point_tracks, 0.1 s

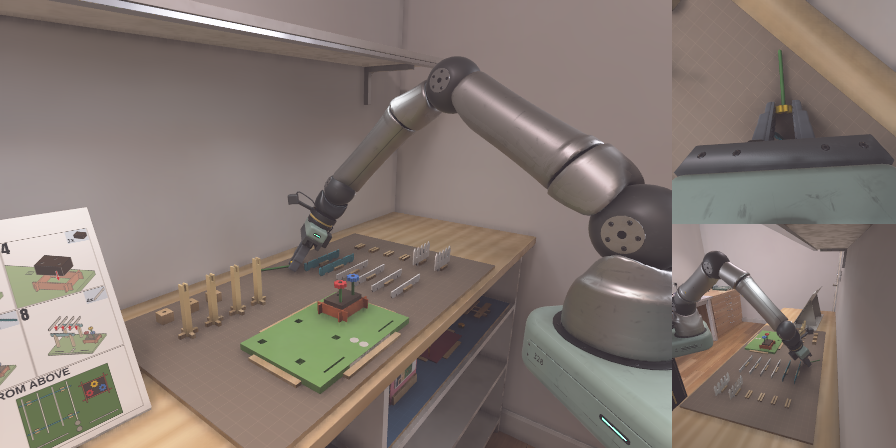R -106 101 1025, -52 84 17, -11 -27 96, 21. Base. Camera 1202, 0 -96 -27
0: (317.4, 223.4, 1.004)
1: (293.2, 265.8, 1.005)
2: (293.0, 260.0, 1.044)
base: (0.000, 0.000, 0.000)

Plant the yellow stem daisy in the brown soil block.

0: (317.3, 220.7, 1.002)
1: (293.2, 263.1, 1.004)
2: (292.9, 257.5, 1.042)
